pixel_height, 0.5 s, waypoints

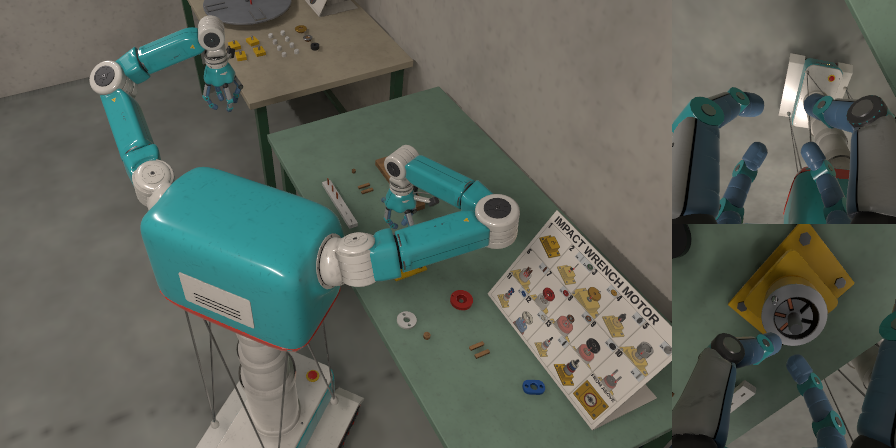R 152 1195 1113, 3 100 -3, -91 1 -41, 11, tips 0 -12 123, 95 0 110, 0 12 123, -94 0 111. L -332 997 1404, 1 100 0, 87 -1 49, 43, tips 0 28 123, 28 0 123, 0 -28 123, -29 0 123. Base. Camera 1329, -1 73 68, 100 2 0

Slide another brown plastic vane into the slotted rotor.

R379204138500500500501t500499499i501500499m500500500r497500497 L224101331500500500501t500500500i500500500m500500500r499500500 B500500500
